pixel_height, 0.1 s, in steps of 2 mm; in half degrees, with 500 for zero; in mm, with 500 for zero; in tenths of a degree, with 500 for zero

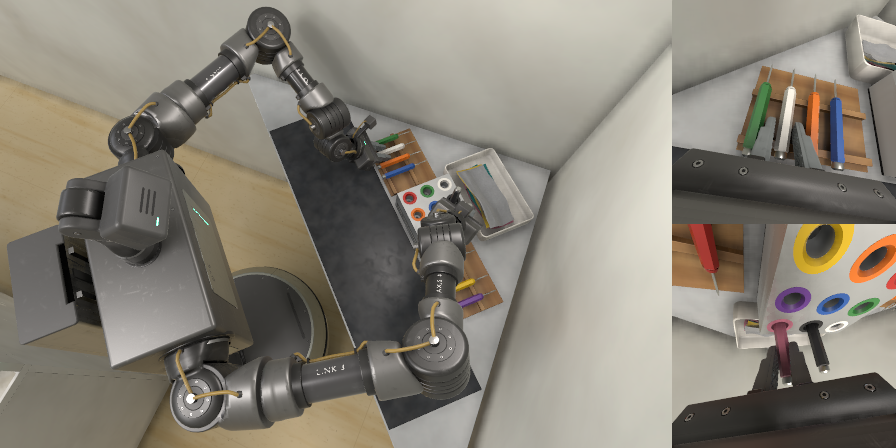R 264 1037 419, 47 71 53, -75 0 66, 16. L 73 1132 642, 66 71 26, 36 0 -93, 25. Base. Camera 1969, -5 93 35, 100 6 0

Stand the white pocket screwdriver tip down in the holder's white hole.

R465211464500500500494 L383152419 B500500500
